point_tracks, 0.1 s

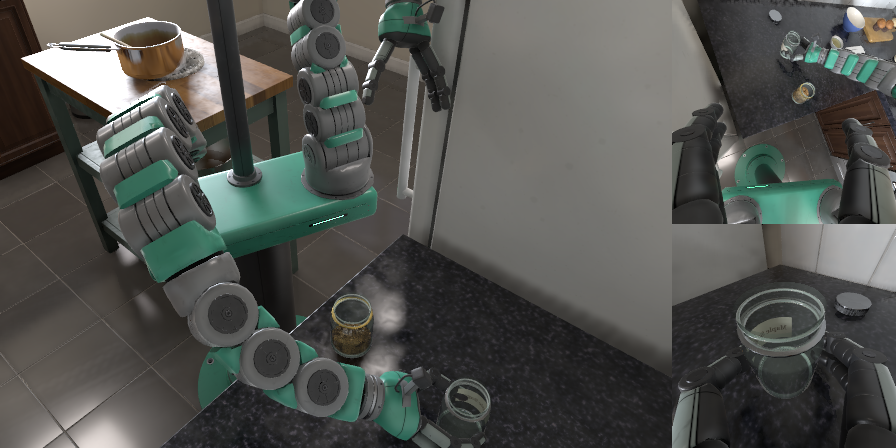R 187 280 765, 91 29 30, 4 65 -76, 57, tips 0 -38 145, 12 34 146, -12 38 146. L 115 -205 866, 3 100 4, -86 5 -51, 126, tips 0 75 145, 12 -74 147, -12 -74 147. Camera 1663, 0 -75 -66
0: (391.6, 401.2, 0.729)
1: (458.9, 392.9, 0.794)
2: (471.0, 442.3, 0.736)
3: (0.000, -0.038, 0.145)
4: (0.012, 0.034, 0.146)
5: (-0.012, 0.038, 0.146)
10: (403.3, 23.5, 0.862)
11: (368.4, 94.4, 0.829)
12: (439.4, 100.9, 0.903)
13: (0.000, 0.075, 0.145)
14: (0.012, -0.074, 0.147)
15: (-0.012, -0.074, 0.147)

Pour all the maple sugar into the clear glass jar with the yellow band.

0: (391.6, 401.0, 0.729)
1: (459.9, 396.8, 0.789)
2: (469.8, 437.6, 0.741)
3: (0.000, -0.035, 0.145)
4: (0.012, 0.032, 0.146)
5: (-0.012, 0.036, 0.146)
